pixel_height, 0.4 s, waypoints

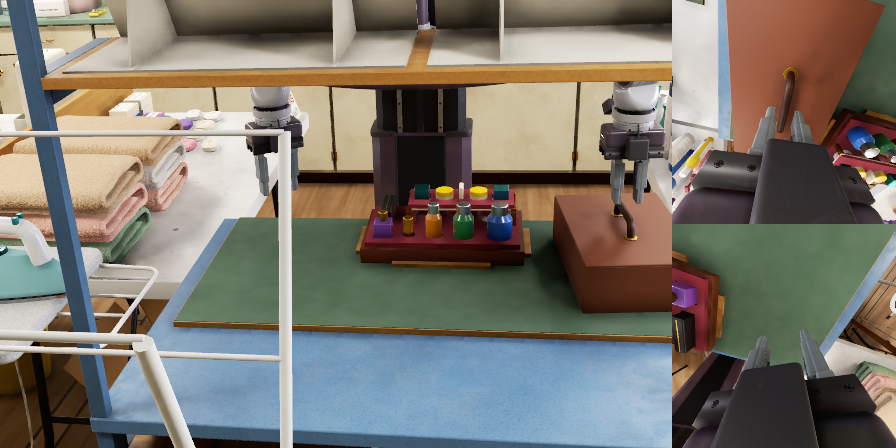R -141 591 1531, 0 100 0, -93 0 -37, 45. L 464 592 1398, 0 100 0, -100 0 6, 25. Base. Camera 750, -2 40 91, 100 6 0

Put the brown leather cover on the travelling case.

R278184158 L624213123 B500500500
